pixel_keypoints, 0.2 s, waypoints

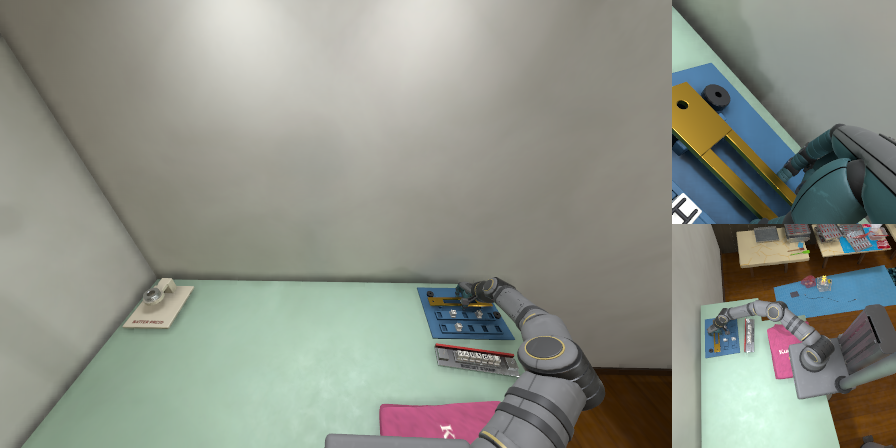R 460 284 887, 0 81 58, 1 -58 81, 23, tips 13 14 105, 13 63 106, 5 36 62. Base. Camera 1577, 0 -81 -58

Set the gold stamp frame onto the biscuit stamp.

R633580500624618505621608495t500504499i500493499m500500500 B500500500
